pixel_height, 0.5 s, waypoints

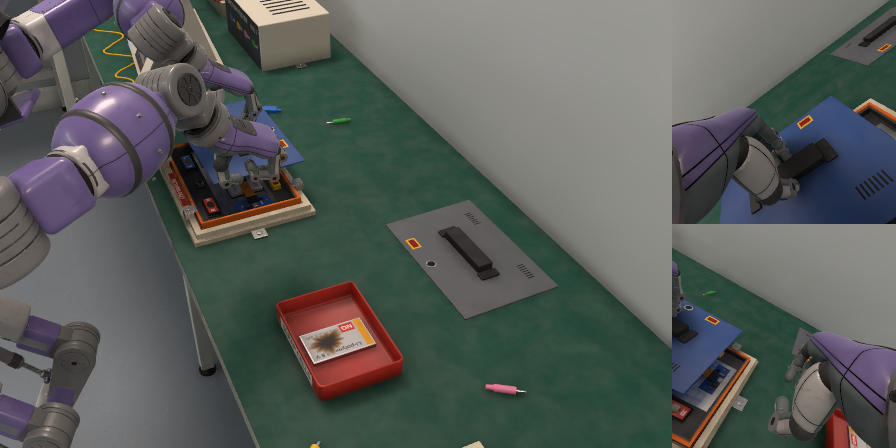R -137 634 936, -5 99 13, 92 0 40, 12, tips 18 28 106, 17 66 108, 7 43 74, -10 40 66. L -189 681 1175, 2 100 0, -93 1 -38, 21, tips 16 -27 124, 21 -63 126, 4 -63 125, -12 -62 121. Base. Camera 768, -1 61 80, 100 2 0

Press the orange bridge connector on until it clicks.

R260208150485500494501t500501500i501500500m500500500r500500500 L228157059500500500485t499486496i499506498m500506498r500502499 B500500500
